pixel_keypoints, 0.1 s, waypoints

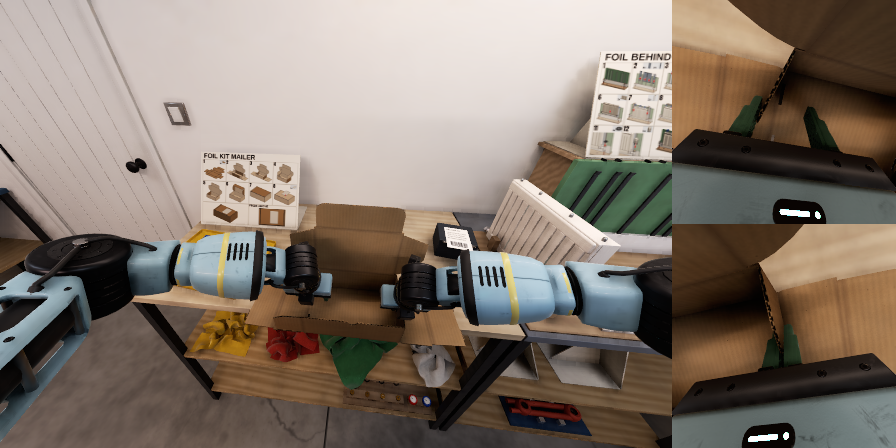R 164 224 610, 2 51 86, 100 7 -6, 2. L -62 199 623, 4 55 84, 99 6 -8, 60. Base. Head 5 35. Camera 1401, 0 -82 -57

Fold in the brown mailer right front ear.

R570610511557624509562625509 L484581499501605499476601500 B499501500 E501500
